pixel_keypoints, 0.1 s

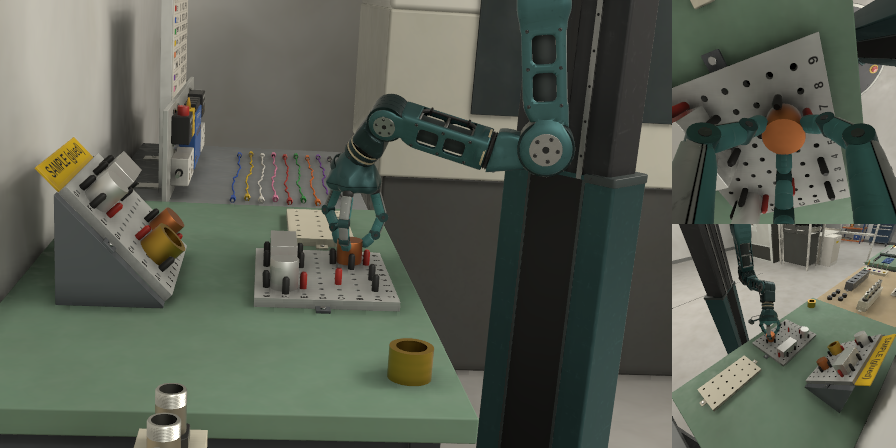R 25 29 1698, -6 97 24, 71 21 -67, 39, tips 0 -28 151, 24 14 151, -24 14 151. Base. Camera 499, 6 -97 -24

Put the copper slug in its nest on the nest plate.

R517426500504519497522528503t500531483i464477473m536477474 B500500500
